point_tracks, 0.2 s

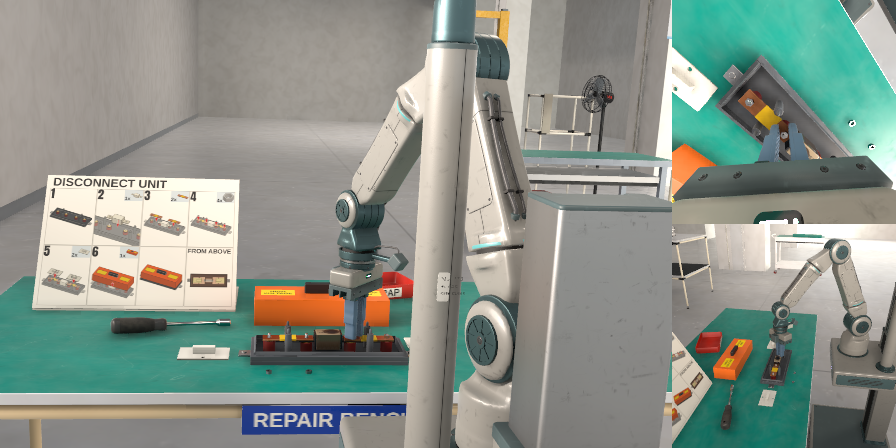R 33 193 1364, -4 98 18, -54 13 -83, 13. Base. Camera 1339, 4 -98 -18
0: (356.4, 265.3, 1.342)
1: (357.9, 327.3, 1.377)
2: (348.3, 331.8, 1.350)
base: (0.000, 0.000, 0.000)

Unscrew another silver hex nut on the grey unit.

0: (355.5, 265.2, 1.340)
1: (359.4, 328.0, 1.372)
2: (345.3, 331.0, 1.352)
